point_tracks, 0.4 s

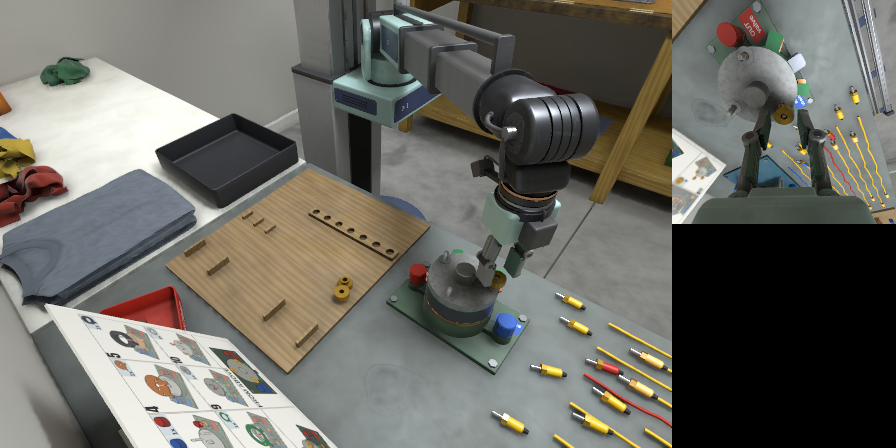R 238 67 570, 6 73 68, 95 -24 18, 35. Camera 581, -6 -73 -68
0: (519.9, 206.0, 0.488)
1: (481.8, 273.6, 0.565)
2: (514.8, 263.7, 0.575)

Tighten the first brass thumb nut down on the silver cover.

0: (519.0, 208.7, 0.492)
1: (498.9, 285.3, 0.554)
2: (496.6, 257.1, 0.592)
